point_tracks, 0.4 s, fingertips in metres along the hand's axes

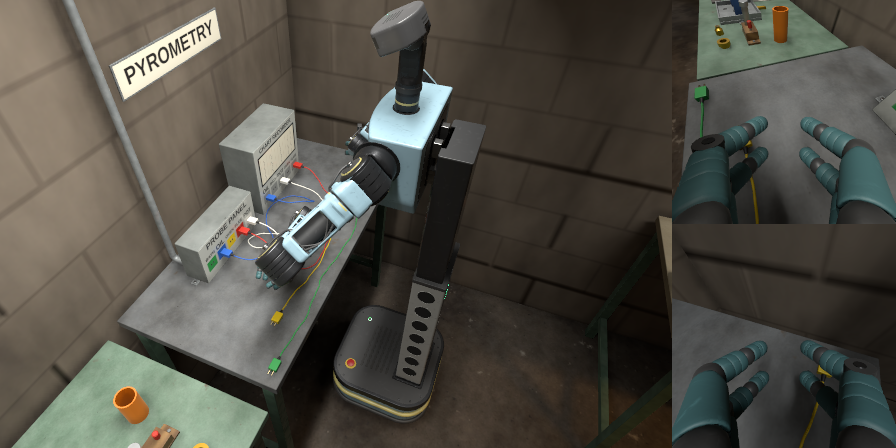R 94 -314 1808, 4 -12 99, 100 3 -3, 33, tips 19 -24 131, 19 24 131, -19 25 131, -19 -25 131. L -207 172 1319, -55 83 3, -71 -49 50, 32, tips 19 24 131, 19 -24 131, -19 -25 131, -19 25 131. Base. Camera 1988, -1 -71 -70
0: (357.8, 146.4, 1.689)
1: (351.1, 147.8, 1.809)
2: (363.6, 148.1, 1.807)
3 thumb: (0.019, -0.024, 0.131)
4 index: (0.019, 0.024, 0.131)
5 middle: (-0.019, 0.025, 0.131)
6 ring: (-0.019, -0.025, 0.131)
10: (288.7, 246.6, 1.315)
11: (261.8, 274.5, 1.332)
12: (272.6, 284.0, 1.306)
13 thumb: (0.019, 0.024, 0.131)
14 index: (0.019, -0.024, 0.131)
15 middle: (-0.019, -0.025, 0.131)
16 ring: (-0.019, 0.025, 0.131)
base: (0.000, 0.000, 0.000)

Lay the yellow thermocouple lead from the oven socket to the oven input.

0: (365.3, 147.8, 1.722)
1: (365.1, 148.9, 1.843)
2: (376.9, 151.4, 1.830)
10: (287.8, 262.5, 1.300)
11: (266.0, 296.9, 1.300)
12: (280.7, 303.3, 1.284)
